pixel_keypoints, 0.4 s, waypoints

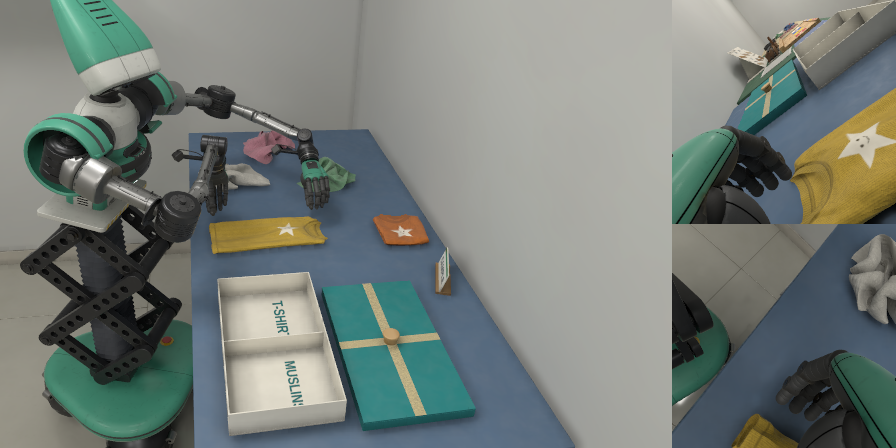R -374 -44 1796, 4 99 16, -25 -14 96, 51, tips 15 14 125, 21 80 125, 4 80 125, -13 80 122, -28 82 109. L -79 -64 1871, 4 99 17, -26 -15 95, 51, tips 15 -14 124, 21 -80 125, 4 -80 125, -12 -80 122, -27 -83 110. Base. Camera 990, 7 -85 -52

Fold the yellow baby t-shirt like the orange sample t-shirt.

R389413445385479457391466462t500500500i500500500m500500500r500500500l500500500 L460391474455443486468452489t500501500i500500500m500500500r500500500l500500500 B500500500
